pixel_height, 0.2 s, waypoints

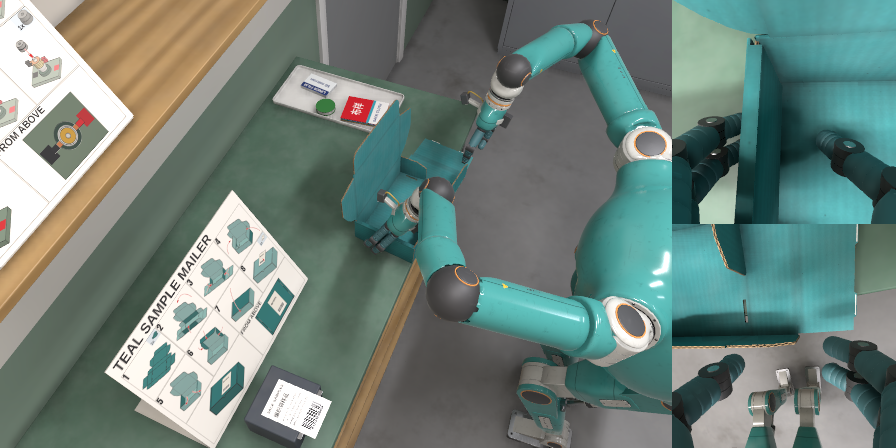R 297 1094 971, -24 97 -9, 51 21 83, 60, tips 0 -39 146, 12 38 147, -12 38 147. L 60 1173 774, -49 86 14, 52 16 84, 49, tips 0 34 145, 12 -33 147, -12 -33 147. Base. Camera 1199, -3 82 57, 100 4 0

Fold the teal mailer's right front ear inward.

R485152087494497491501t500500500i500500500m500500500 L378238013497500500510t500510502i500500500m500500500 B500500500
